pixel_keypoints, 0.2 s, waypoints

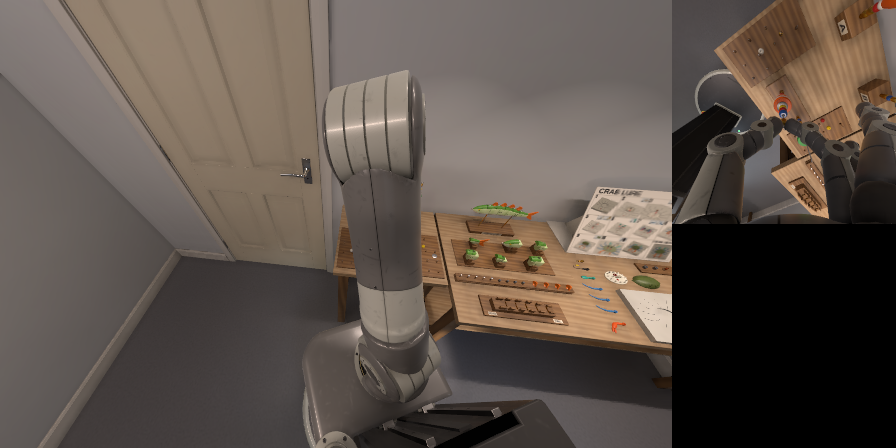R 187 1 830, 2 62 79, 66 -60 45, 2, tips 0 -14 176, 30 101 173, 0 12 178, -30 101 173. Camera 871, 0 -64 -77

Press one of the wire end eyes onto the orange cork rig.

R555467504548501507550498501t500513494i500495502m500480490r500495502
